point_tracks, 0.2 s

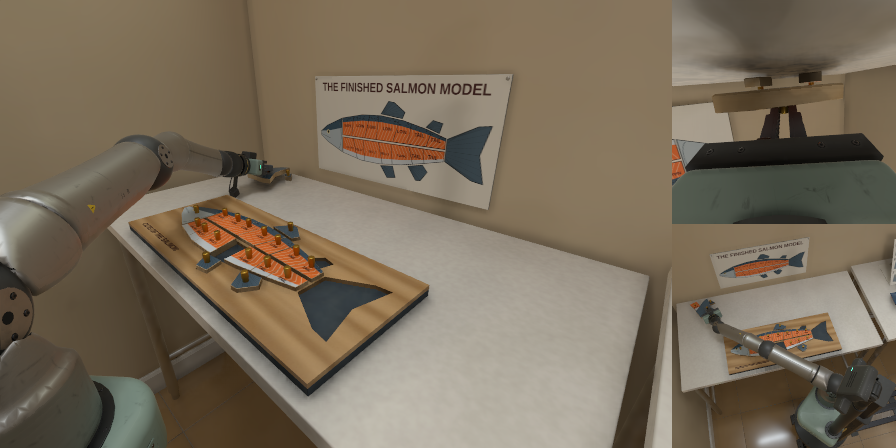R -239 -195 1153, 44 -10 89, -89 -18 42, 12. Base. Camera 1172, -2 -91 -42
0: (242.1, 164.6, 1.046)
1: (269.8, 167.1, 1.147)
2: (262.4, 166.1, 1.160)
base: (0.000, 0.000, 0.000)

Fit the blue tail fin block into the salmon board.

0: (242.5, 164.8, 1.047)
1: (269.4, 167.0, 1.148)
2: (264.8, 166.4, 1.157)
